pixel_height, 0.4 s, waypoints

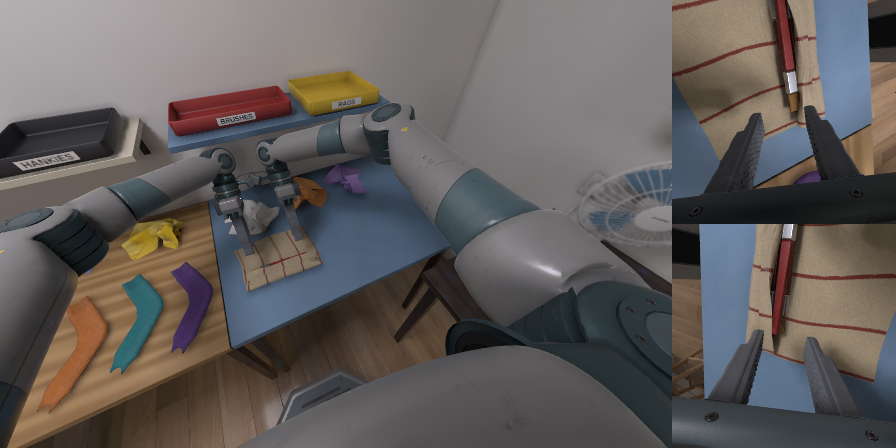R -127 575 451, 20 87 -46, -34 50 80, 45. L -267 574 396, 19 87 -46, 33 -49 -80, 45. Base. Head -23 49. Camera 649, 0 76 65, 100 0 0

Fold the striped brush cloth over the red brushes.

R297238069513500505475 L250251070513499506475
